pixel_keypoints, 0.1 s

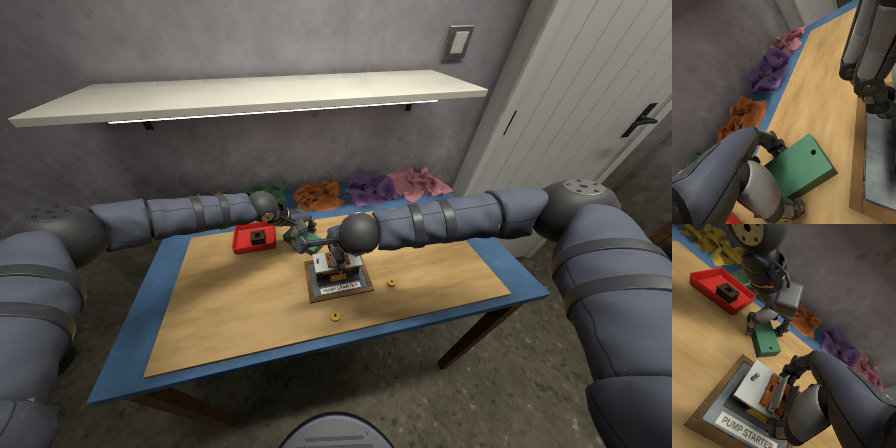R 3 92 592, 0 73 68, -22 -67 71, 53, tips 15 13 125, 23 80 125, 6 81 125, -10 43 56, -22 41 51. L -106 47 725, 0 73 68, -54 57 -61, 63, tips 15 -7 125, 23 -86 126, 7 -85 126, -10 -40 66, -21 -39 60. Base. Head -2 43. Camera 564, 0 -73 -69

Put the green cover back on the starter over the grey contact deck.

R500503507502565515498540497t501523497i499488498m500490497r500500500l500500500 L462477500459531504473510496t500496500i500504500m500505500r500500499l500500500 B500500500
